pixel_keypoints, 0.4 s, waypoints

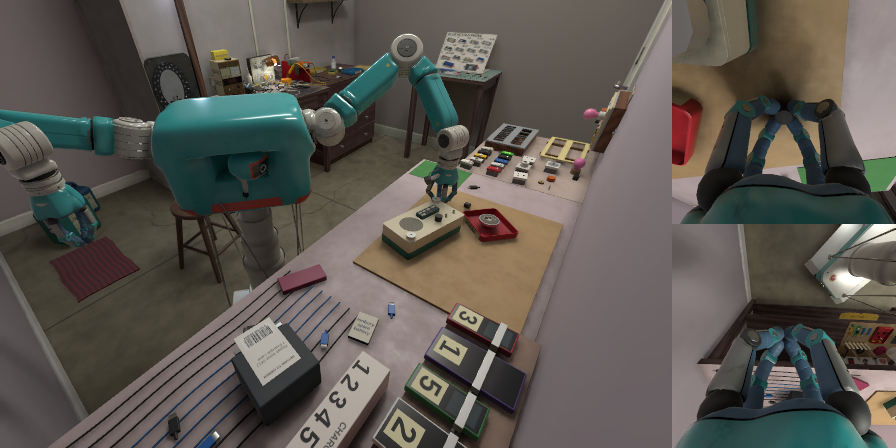R -551 32 677, 3 80 60, 99 -12 11, 5, tips 0 -9 124, 9 0 124, 0 9 123, -9 0 123. L 347 -79 1043, 2 80 60, -99 -5 11, 15, tips 0 15 123, 15 0 122, 0 -13 123, -13 0 122. Base. Camera 598, -2 -80 -60

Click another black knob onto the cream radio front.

R215450500243522500251520499t500500500i500500500m500500499r500500500 L611402475601453476607453477t500488493i483500490m500518489r517500491 B500500500
